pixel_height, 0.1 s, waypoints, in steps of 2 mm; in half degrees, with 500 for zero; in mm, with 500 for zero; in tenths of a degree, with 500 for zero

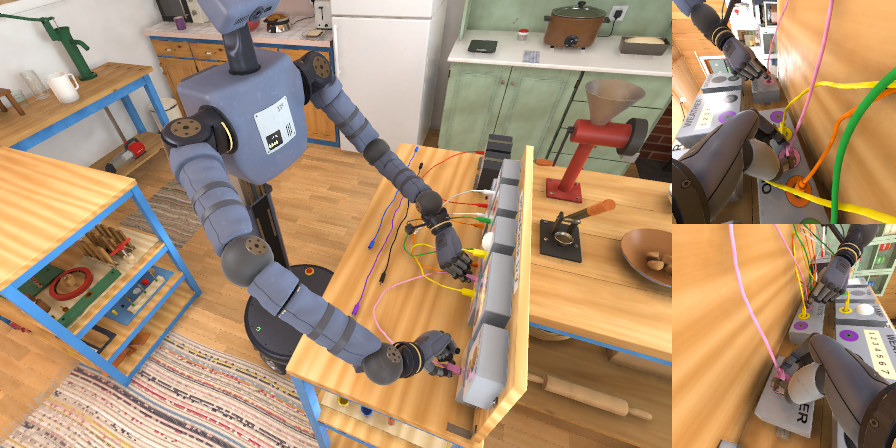R 199 774 316, 66 70 -26, 36 0 93, 2, tips 19 35 123, 16 60 125, 7 45 63, -11 43 56, -22 42 51. L 303 771 560, 71 61 -36, 40 7 91, 3, tips 17 -33 124, 17 -58 126, 7 -45 63, -10 -43 56, -22 -41 51. Base. Camera 1691, -5 70 71, 100 7 0

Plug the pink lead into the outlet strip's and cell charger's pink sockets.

R454369458499499499498t501537481i508462478m500499500r500500500l500500500 L471275459500499500497t502469486i505531485m500500500r500500500l501501500 B500500500
